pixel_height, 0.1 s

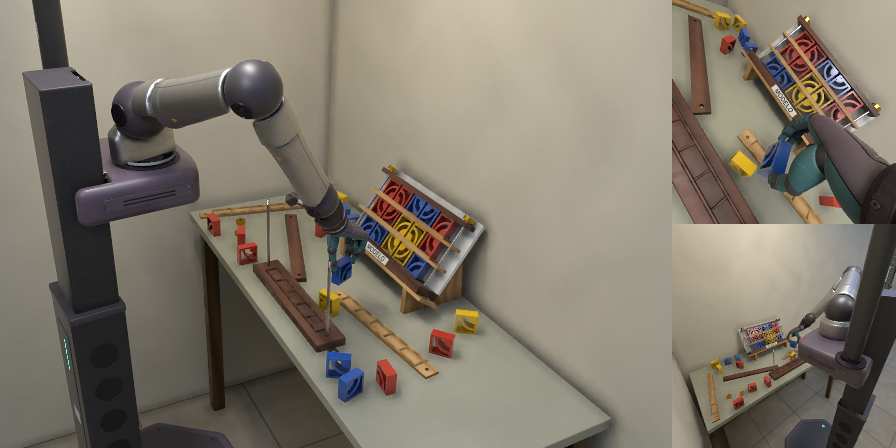R 45 811 1401, 0 100 0, 60 0 80, 48, tips 15 15 125, 24 78 126, 6 78 125, -10 42 57, -22 41 52. Base. Camera 960, 2 45 89, 100 -4 0

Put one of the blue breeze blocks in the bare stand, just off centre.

R326256148501476501485t501509499i500495500m500494499r500500499l500500499
